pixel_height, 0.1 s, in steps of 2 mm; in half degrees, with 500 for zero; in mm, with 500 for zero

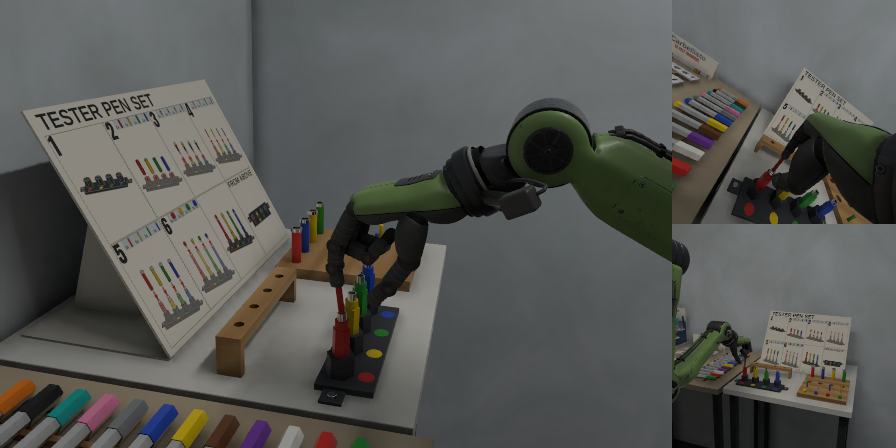R 31 245 551, -27 96 11, -89 -29 34, 12, tips 15 29 125, 14 70 126, 7 43 74, -10 40 66. Camera 1208, 1 31 95, 100 -3 0

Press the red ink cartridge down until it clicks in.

R362301473498500496488i501493499m499500500r500499499
